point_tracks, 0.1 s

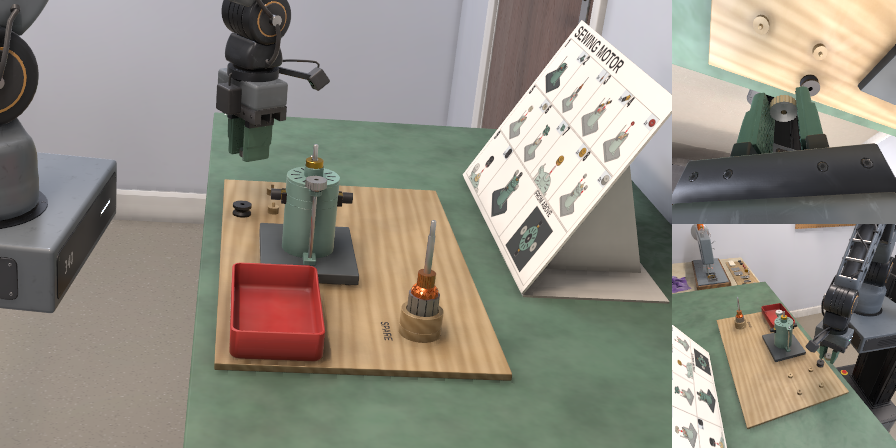R -121 -106 1556, -8 92 39, 61 35 -71, 25. Base. Camera 1409, 8 -92 -39
0: (252.5, 62.5, 1.510)
1: (239.0, 141.7, 1.572)
2: (257.0, 151.6, 1.540)
base: (0.000, 0.000, 0.000)

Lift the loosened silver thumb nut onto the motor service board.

0: (247.7, 86.2, 1.531)
1: (241.2, 163.7, 1.595)
2: (244.9, 173.5, 1.560)
